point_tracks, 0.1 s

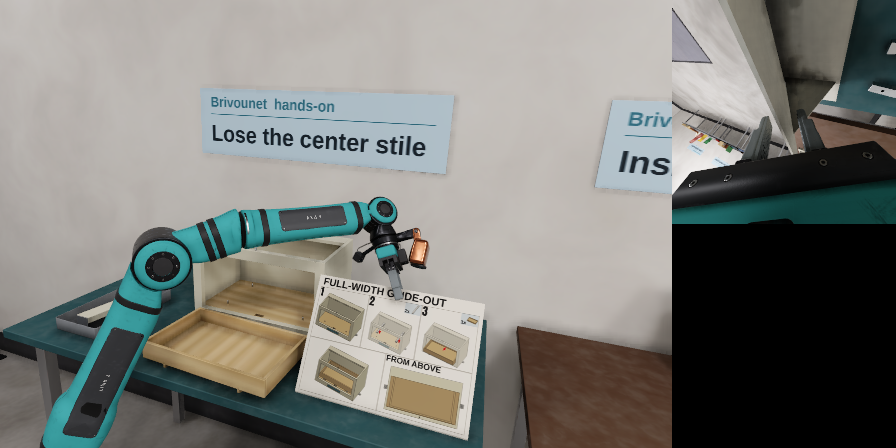R 160 182 1054, 21 91 -35, 27 29 92, 36. Base. Camera 687, 4 -97 -26
0: (386.7, 250.5, 1.096)
1: (397.0, 293.6, 1.029)
2: (400.0, 296.5, 1.080)
base: (0.000, 0.000, 0.000)

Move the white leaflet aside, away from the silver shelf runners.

0: (387.0, 251.6, 1.095)
1: (397.4, 294.9, 1.028)
2: (400.4, 297.7, 1.079)
